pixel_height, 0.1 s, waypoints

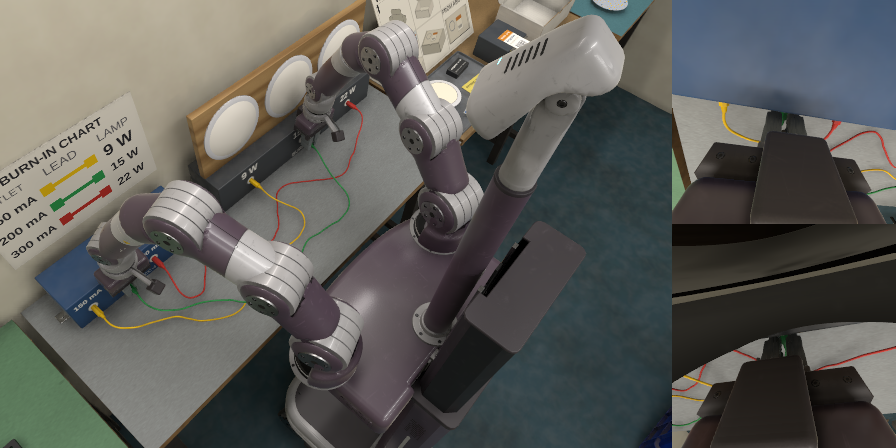R -7 1065 953, -13 99 11, 65 0 76, 12. L -380 1065 516, -12 99 10, 65 0 76, 11. Base. Camera 1118, 5 84 55, 100 -6 0

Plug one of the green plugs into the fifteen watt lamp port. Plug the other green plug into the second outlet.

R303137055501501501488 L125281054500500501489 B501500499
